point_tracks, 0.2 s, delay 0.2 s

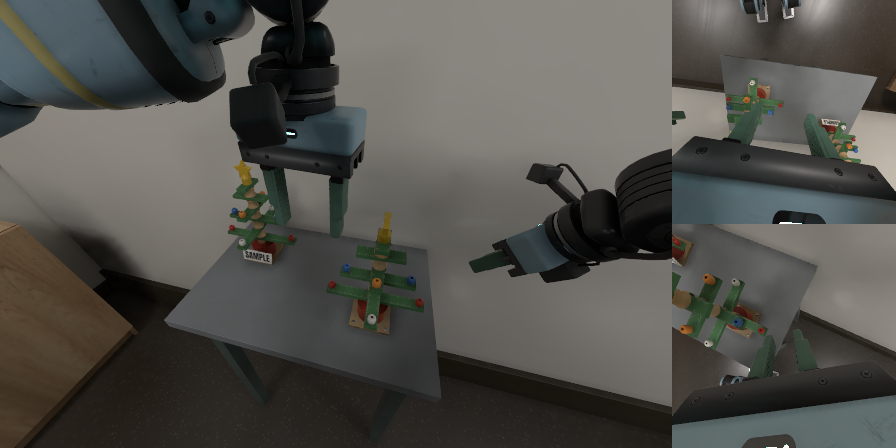R 252 64 376, -20 40 90, 92 -24 31, 26. L -32 -6 269, 0 78 62, -94 -21 26, 60. Base. Head 0 38. Camera 1298, 0 -79 -62
0: (565.3, 236.7, 0.269)
1: (475.3, 265.2, 0.369)
2: (494.9, 257.2, 0.383)
10: (297.8, 107.9, 0.194)
11: (279.0, 211.6, 0.279)
12: (339.5, 225.2, 0.258)
base: (0.000, 0.000, 0.000)
head: (-0.004, 0.668)

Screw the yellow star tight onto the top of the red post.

0: (565.1, 236.6, 0.269)
1: (475.2, 265.2, 0.369)
2: (494.8, 257.1, 0.383)
10: (237.5, 105.5, 0.170)
11: (236.4, 220.3, 0.254)
12: (299.6, 236.2, 0.233)
